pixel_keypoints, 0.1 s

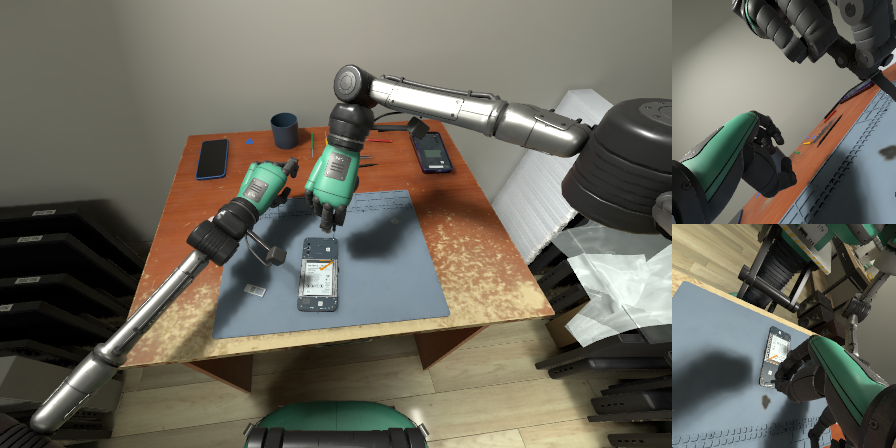R 3 -10 523, -7 53 84, -31 79 -53, 0, tips 13 38 125, 21 48 122, 4 54 122, -9 33 67, -19 34 62. L -97 -92 612, 26 -20 94, -38 88 29, 10, tips 17 -29 107, 18 -65 108, 6 -43 74, -10 -40 66, -21 -40 60. Base. Head 0 44. Camera 1257, 0 -60 -80

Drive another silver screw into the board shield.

R505426501503483504498499499t498508497i500499500m501495498r500500500l501500500 L428442500454443499457428502t500500500i500501500m500500500r500500499l500500500 B500500500 E500500
